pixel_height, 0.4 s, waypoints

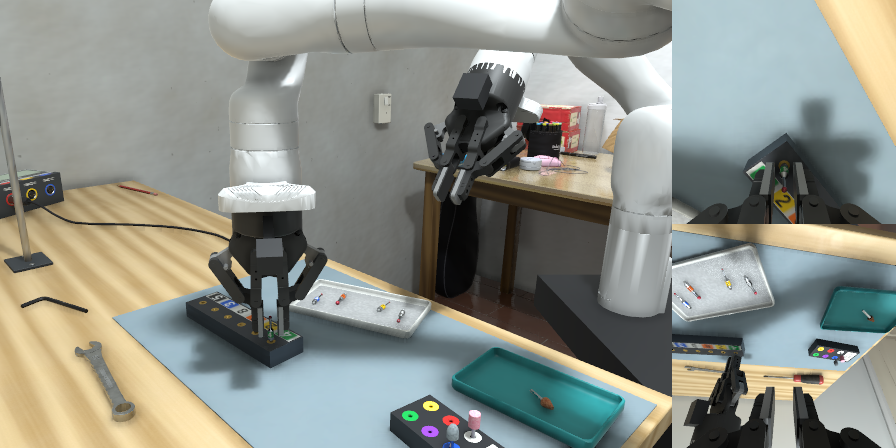R 142 139 630, -41 76 -50, 77 0 -64, 15. L -73 275 551, 0 100 0, -99 0 -14, 15. Camera 333, 0 29 96, 100 0 0

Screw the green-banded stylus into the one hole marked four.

R453181194 L269313057500445500500
